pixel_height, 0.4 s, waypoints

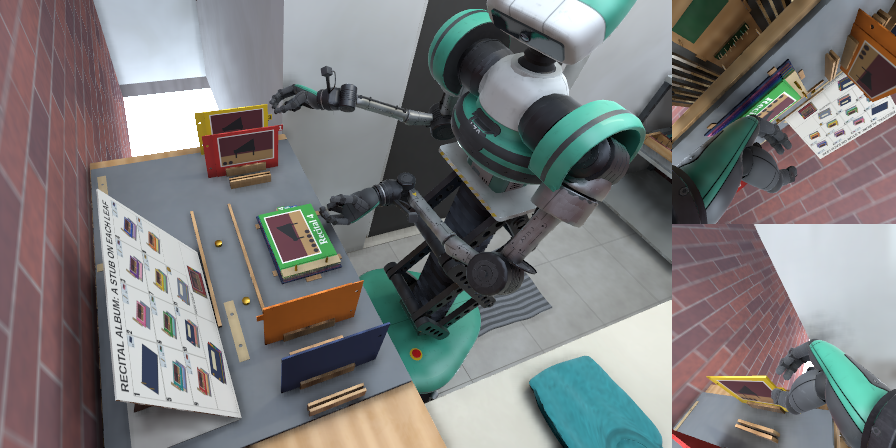R -104 717 1105, -84 43 -33, -37 0 93, 20, tips 15 29 125, 24 65 125, 6 64 125, -10 40 66, -22 39 60. L 65 727 712, -80 -51 -32, 47 -86 20, 26, tips 15 -27 124, 24 -67 126, 6 -67 125, -10 -41 66, -21 -39 60. Base. Camera 868, 8 74 67, 99 -11 0

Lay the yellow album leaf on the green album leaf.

R261114130500500500499t500500500r500500500l500500499 L330205141500500500499t500500500i500500500m500500500r500500500l500500500 B500500500
